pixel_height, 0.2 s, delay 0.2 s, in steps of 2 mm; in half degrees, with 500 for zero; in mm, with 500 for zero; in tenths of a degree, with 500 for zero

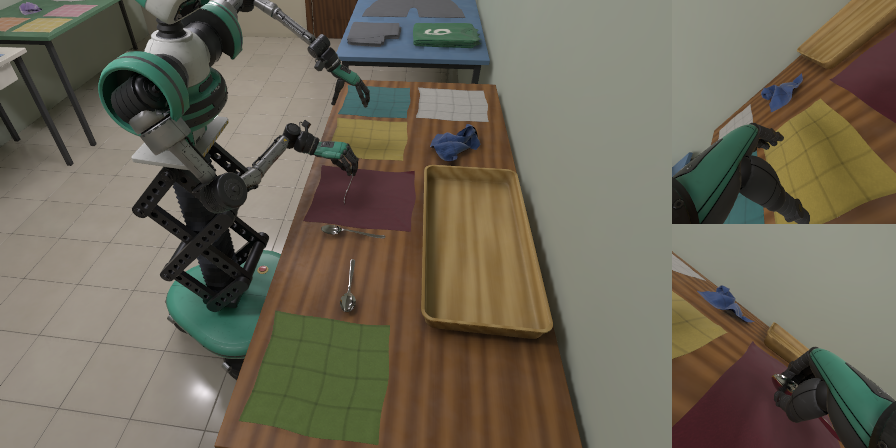R 19 841 1222, 47 88 -7, 87 -47 -13, 0, tips 16 41 123, 20 55 125, 4 55 125, -13 60 122, -28 53 109. L 24 757 1523, 0 100 0, -99 0 16, 96, tips 15 12 123, 21 -106 124, 4 -106 125, -13 -107 122, -28 -104 102. Base. Camera 1680, -2 66 75, 100 3 0

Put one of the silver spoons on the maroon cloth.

R350171414500500497500t502512495i500492497m500498499r500498499l500500500 L349102461 B500500500
